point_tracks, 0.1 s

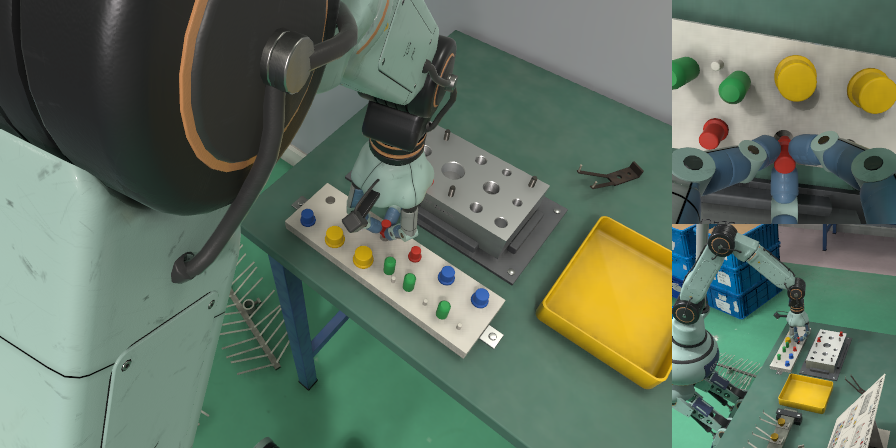R 67 1 668, 1 57 82, -48 -72 50, 8, tips 0 -11 146, 11 6 146, -11 7 146. Base. Camera 591, -2 -57 -82
0: (392.9, 163.4, 0.569)
1: (391.1, 231.2, 0.661)
2: (379.8, 216.0, 0.675)
3: (0.000, -0.011, 0.146)
4: (0.011, 0.006, 0.146)
5: (-0.011, 0.007, 0.146)
base: (0.000, 0.000, 0.000)

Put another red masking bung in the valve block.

0: (407.1, 148.5, 0.552)
1: (401.8, 217.8, 0.646)
2: (392.6, 207.3, 0.656)
3: (0.000, -0.004, 0.142)
4: (0.002, 0.002, 0.141)
5: (-0.001, 0.001, 0.140)
